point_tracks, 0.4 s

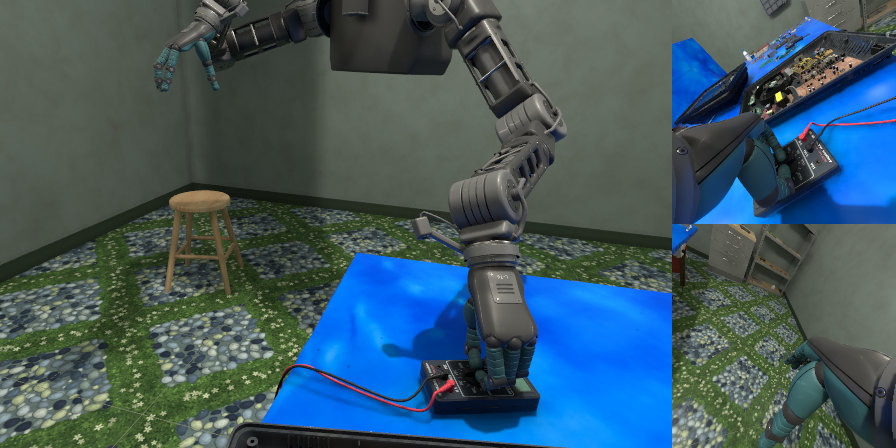R -330 -314 948, -4 93 36, -77 20 -60, 96, tips 15 -12 123, 21 106 124, 4 106 125, -13 107 122. L 178 191 514, -5 93 35, -8 -36 93, 0, tips 17 -34 107, 19 -54 108, 7 -43 74, -10 -40 66. Base. Camera 380, 4 -93 -36
0: (184.5, 26.2, 0.905)
1: (213.6, 84.5, 0.982)
2: (163.3, 84.5, 0.913)
3: (0.015, -0.012, 0.123)
4: (0.021, 0.106, 0.124)
5: (0.004, 0.106, 0.125)
6: (-0.013, 0.107, 0.122)
10: (497.3, 292.6, 0.471)
11: (476.2, 372.5, 0.523)
12: (482.7, 383.9, 0.504)
13: (0.017, -0.034, 0.107)
14: (0.019, -0.054, 0.108)
15: (0.007, -0.043, 0.074)
16: (-0.010, -0.040, 0.066)
base: (0.000, 0.000, 0.000)

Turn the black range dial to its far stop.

0: (184.5, 26.2, 0.905)
1: (213.6, 84.5, 0.983)
2: (163.3, 84.5, 0.913)
10: (496.7, 294.1, 0.472)
11: (475.7, 373.4, 0.524)
12: (482.2, 385.0, 0.505)
13: (0.019, -0.045, 0.101)
14: (0.021, -0.045, 0.102)
15: (0.007, -0.043, 0.072)
16: (-0.010, -0.040, 0.064)
